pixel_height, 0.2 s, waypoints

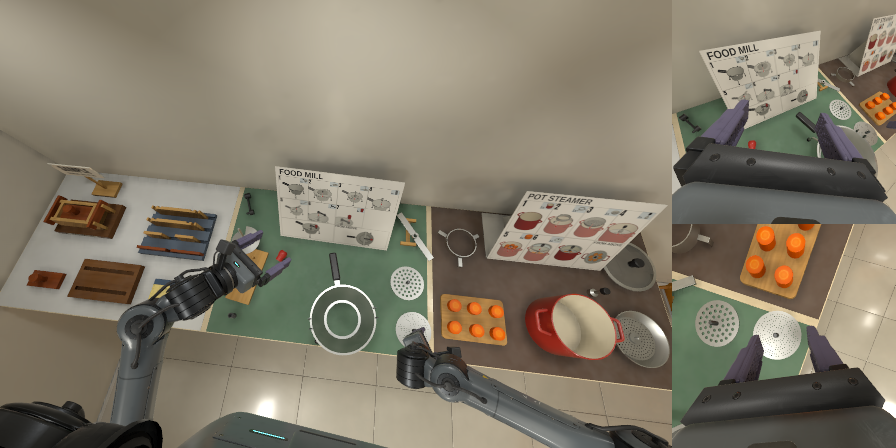R 265 848 -48, 45 88 18, 38 0 -92, 62. L -163 638 179, 57 55 61, 73 1 -69, 94. Base. Camera 988, 0 93 36, 100 0 0

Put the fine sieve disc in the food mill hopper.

R423342121500500500500 L272251330 B500500500
